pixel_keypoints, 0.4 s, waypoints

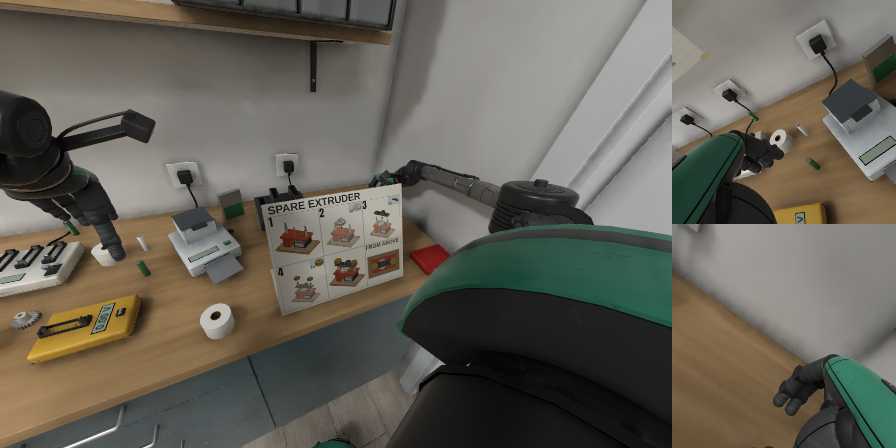R 150 -98 847, -21 68 71, -37 -72 58, 37, tips 15 21 124, 24 72 125, 6 73 125, -10 40 66, -22 39 60. L -358 13 357, -7 79 61, 69 48 -55, 96, tips 15 12 123, 21 -106 124, 4 -106 125, -13 -107 122, -28 -104 102. Base. Head -44 33. Camera 476, 7 -79 -61

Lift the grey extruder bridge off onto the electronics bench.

R551406480547460455538449467t500500500i500499500m500499500l500500500 L225402499 B500500500
